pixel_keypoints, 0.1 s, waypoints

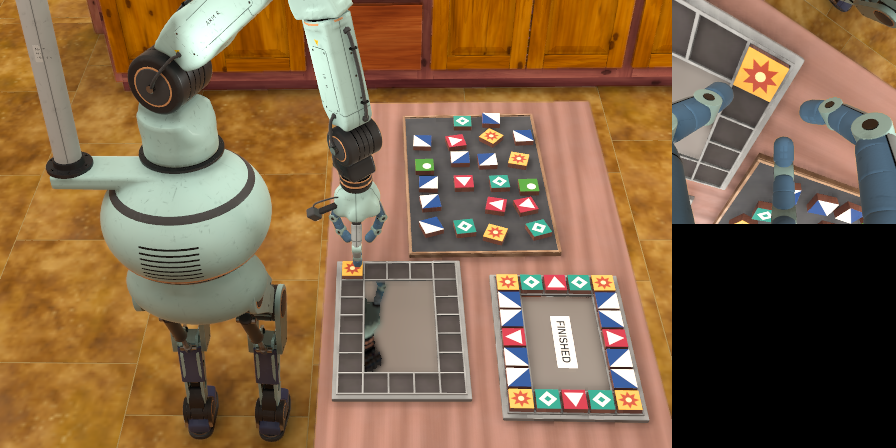R 43 32 1818, 4 71 70, 4 -70 71, 49, tips 0 -52 147, 20 12 147, -20 11 146. Base. Camera 2104, -4 -72 -69

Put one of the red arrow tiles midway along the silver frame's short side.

R534428505535518504536477506t500500500i500500500m500501500 B500500500
